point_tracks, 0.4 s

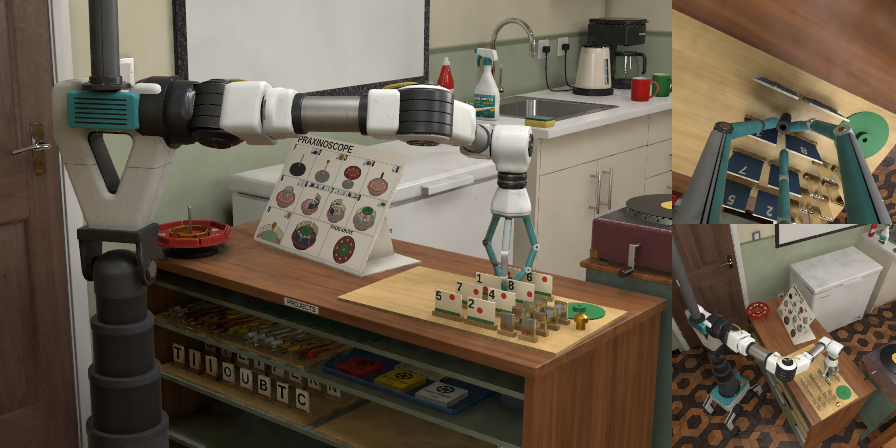R 360 120 2247, 0 97 25, 69 18 -70, 37, tips 0 -15 200, 7 10 197, -41 23 199. Base. Camera 1543, 0 -97 -25
0: (509.2, 224.7, 2.217)
1: (496.3, 277.3, 2.267)
2: (518.0, 283.2, 2.227)
3: (0.000, -0.015, 0.200)
4: (0.007, 0.010, 0.197)
5: (-0.041, 0.023, 0.199)
base: (0.000, 0.000, 0.000)

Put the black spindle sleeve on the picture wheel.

0: (508.7, 195.5, 2.204)
1: (498.5, 249.8, 2.248)
2: (514.7, 253.7, 2.219)
3: (0.000, -0.004, 0.197)
4: (0.002, -0.004, 0.193)
5: (-0.040, 0.024, 0.199)
